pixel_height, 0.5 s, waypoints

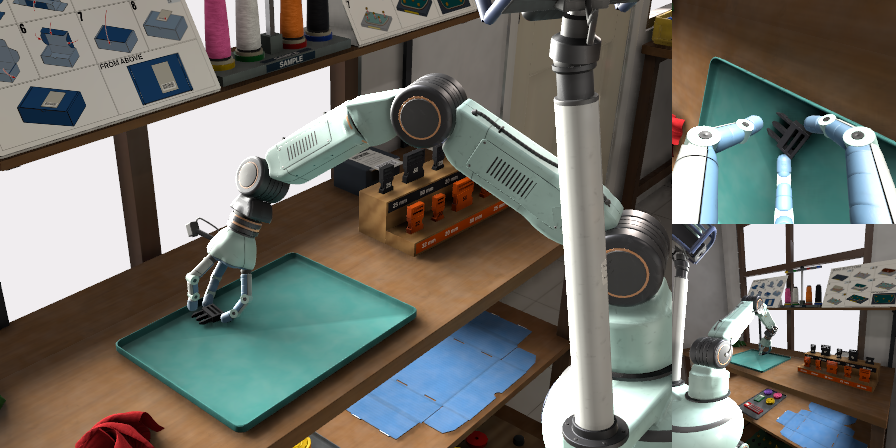R -236 851 1325, -40 86 -32, 67 52 53, 54, tips 0 -35 146, 30 17 146, -31 18 146. Base. Camera 879, 0 46 89, 100 1 0

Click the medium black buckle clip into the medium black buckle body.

R209307024500500500486t500506500i496498501m509495501 B500500500
